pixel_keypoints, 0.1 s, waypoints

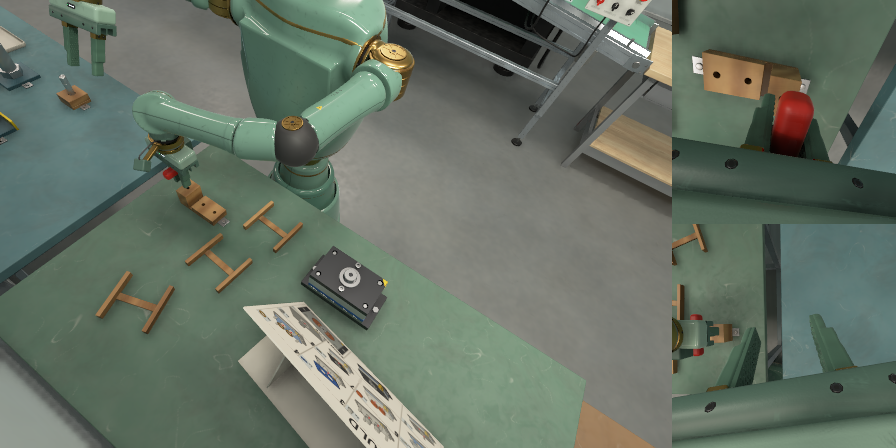R -527 -335 715, -31 82 48, -91 -40 10, 51. L -387 -111 853, -14 54 83, -81 -54 21, 20. Base. Camera 798, 14 -54 -83

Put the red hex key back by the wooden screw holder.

R248165499 L334380500338422503355442497 B500500500
